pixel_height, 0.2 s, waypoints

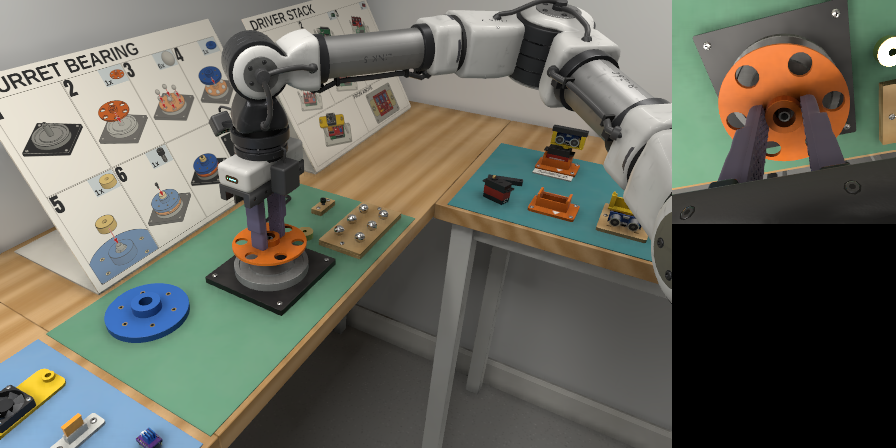R -91 387 589, 0 100 1, 53 0 85, 27. Base. Camera 453, 0 53 85, 100 0 0

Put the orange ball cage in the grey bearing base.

R268234064500500500473 B500500500
